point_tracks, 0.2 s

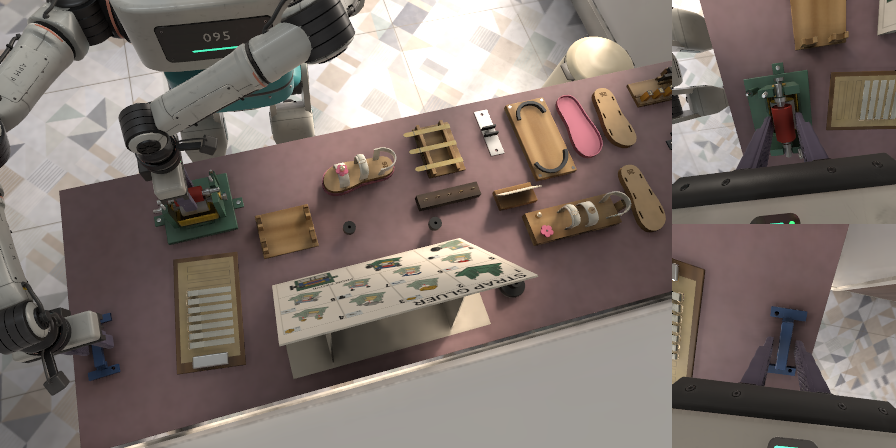R -466 235 933, -4 34 94, -95 27 -14, 36. L -298 -57 967, -3 33 94, 26 91 -31, 37. Base. Camera 999, 4 -33 -94
0: (64.5, 337.3, 0.820)
1: (109.4, 339.9, 0.936)
2: (80.2, 348.6, 0.929)
10: (169.6, 168.3, 0.854)
11: (189.3, 207.4, 0.958)
12: (184.7, 182.0, 0.976)
base: (0.000, 0.000, 0.000)

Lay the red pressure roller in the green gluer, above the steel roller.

0: (64.5, 337.3, 0.820)
1: (103.2, 341.8, 0.935)
2: (86.6, 346.7, 0.931)
10: (169.5, 168.4, 0.854)
11: (189.5, 208.5, 0.958)
12: (184.5, 180.9, 0.977)
